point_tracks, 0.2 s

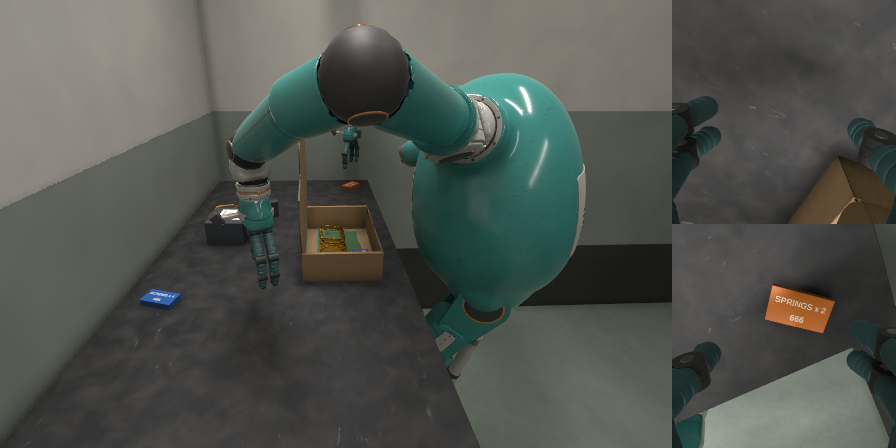R 57 -260 1465, -1 90 43, 37 -40 84, 89, tips 0 -54 146, 12 53 147, -12 53 147. L -148 83 698, 0 91 42, -41 -38 83, 90, tips 0 54 145, 12 -53 147, -12 -53 146. Base. Camera 495, 1 -91 -42
0: (349.2, 131.7, 1.413)
1: (344.0, 164.2, 1.419)
2: (352.8, 157.6, 1.510)
3: (0.000, -0.054, 0.146)
4: (0.012, 0.053, 0.147)
5: (-0.012, 0.053, 0.147)
10: (254.6, 208.8, 0.648)
11: (254.6, 252.2, 0.743)
12: (267.4, 278.6, 0.652)
13: (0.000, 0.054, 0.145)
14: (0.012, -0.053, 0.147)
15: (-0.012, -0.053, 0.146)
base: (0.000, 0.000, 0.000)

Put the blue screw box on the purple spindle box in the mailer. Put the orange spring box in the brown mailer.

0: (349.8, 131.5, 1.412)
1: (344.5, 164.0, 1.418)
2: (353.3, 157.4, 1.510)
10: (255.9, 208.4, 0.647)
11: (255.4, 251.8, 0.742)
12: (268.5, 278.4, 0.651)
base: (0.026, 0.005, -0.045)
